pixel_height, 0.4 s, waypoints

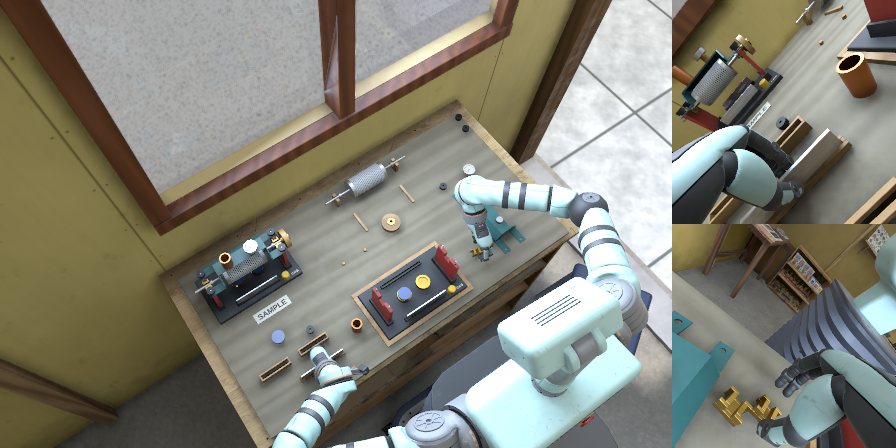R 367 1563 675, 0 100 0, 34 0 -94, 36, tips 13 16 105, 20 65 105, 5 64 105. L -76 1572 354, 0 100 -1, 56 0 -83, 4, tips 13 -30 104, 20 -46 106, 6 -46 106. Base. Camera 1609, -2 90 44, 100 3 0

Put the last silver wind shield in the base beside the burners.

R478247047500500500499t500500500i500499500m500499500 L321362037500500500496t501493498i499505499m500504499 B500500500
